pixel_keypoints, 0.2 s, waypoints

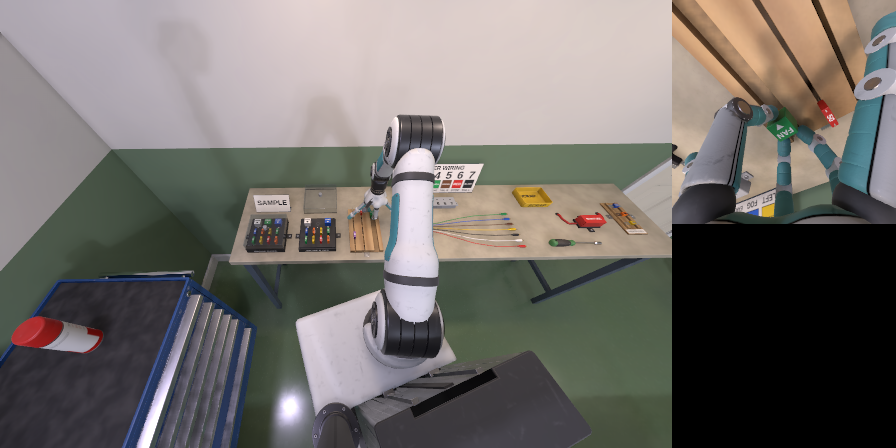R 174 -53 1058, 0 58 81, -1 -81 58, 33, tips 0 -25 146, 113 -37 129, 15 20 147, -14 20 147, -112 -37 129. Base. Camera 1723, 0 -58 -81

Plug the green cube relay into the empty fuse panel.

R539456500536487504535477496t500505500i500500500m497495500r503495500l500500501
